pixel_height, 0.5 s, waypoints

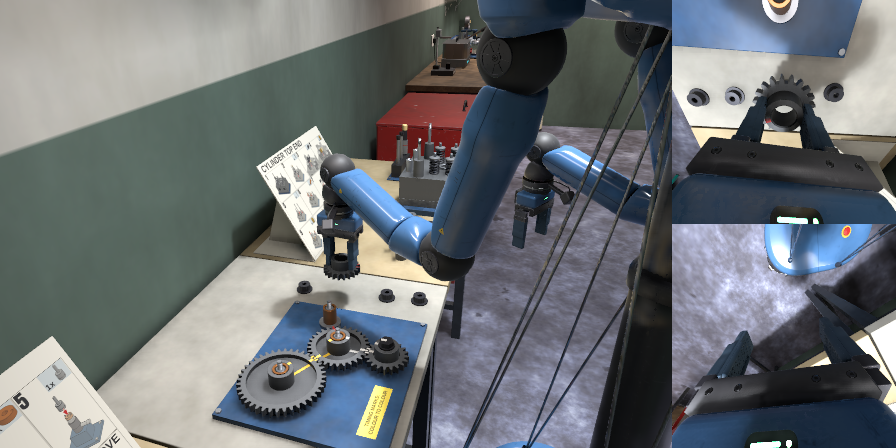R 460 589 1124, 0 100 0, -76 0 -65, 94. L -9 594 1039, 1 100 0, -89 1 45, 48. Base. Camera 697, -2 43 90, 100 4 0

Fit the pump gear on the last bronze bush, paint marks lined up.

R529235108 L335267113500568501479 B500500500
